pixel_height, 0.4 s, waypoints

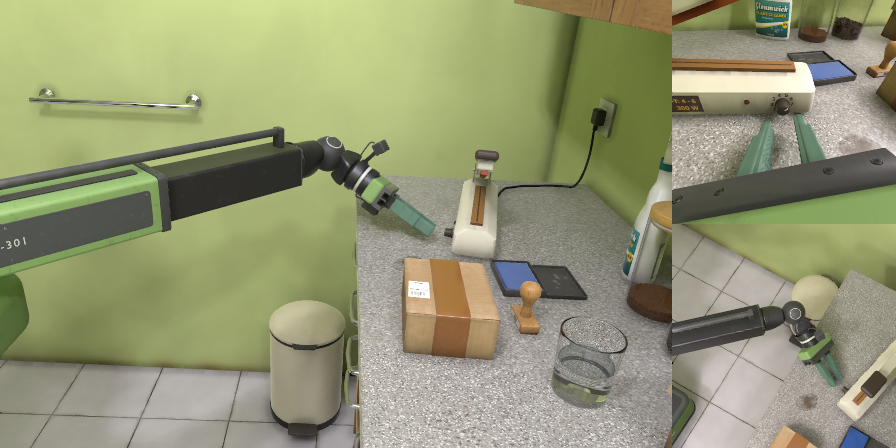R 205 472 1048, 81 47 -35, -24 -27 -93, 27. Camera 940, 2 41 91, 100 -4 0

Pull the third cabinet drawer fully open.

R388204495460470501500
